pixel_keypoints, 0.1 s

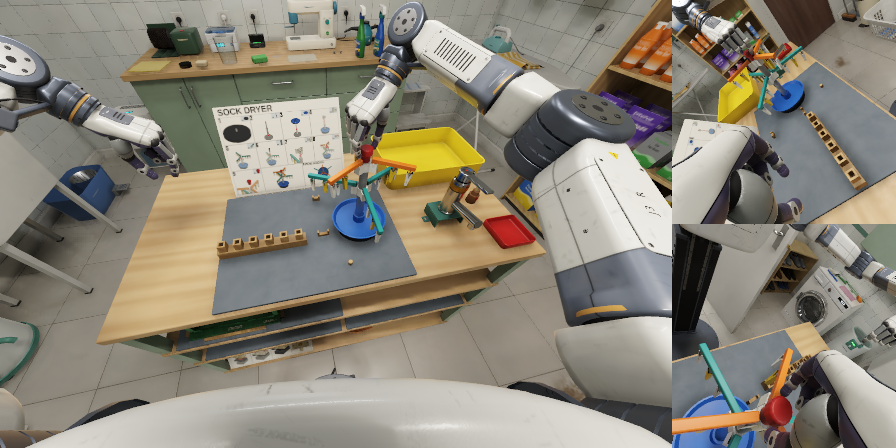R 72 -178 530, -1 63 78, -76 51 -41, 23, tips 14 21 124, 15 74 125, 6 44 74, -10 40 66, -21 39 60. L -381 -113 494, 0 63 78, -98 16 -13, 14, tips 15 -26 124, 15 -67 125, 6 -43 74, -10 -41 66, -21 -39 60. Camera 596, 0 -63 -78

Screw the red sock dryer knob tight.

R536305500534383497524390503t501504500i500496500m500500500r500500499l500500500 L288342500320424501334421499t500500500i500500500m500500500r500500500l500500499
